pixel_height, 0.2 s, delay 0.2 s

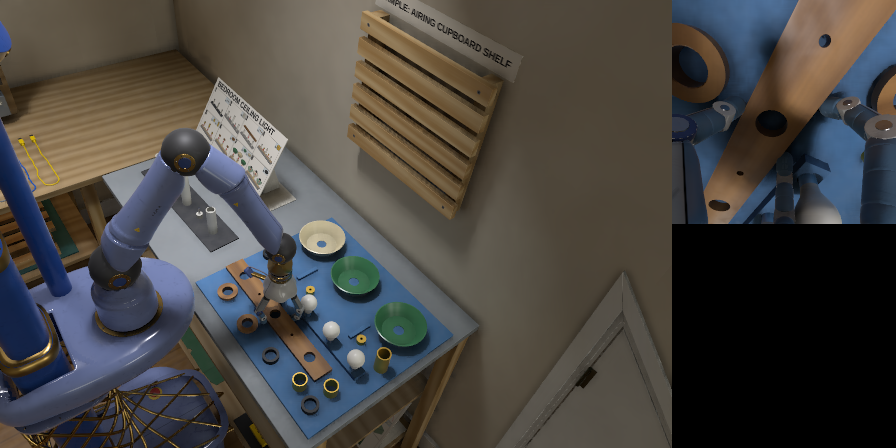R -54 1175 846, 0 100 0, 79 0 61, 74, tips 0 -49 147, 40 23 147, -35 21 147. Base. Camera 1200, 6 70 71, 100 -8 0

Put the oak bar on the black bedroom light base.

R278310024500500500476t500511499i486493498m511492497
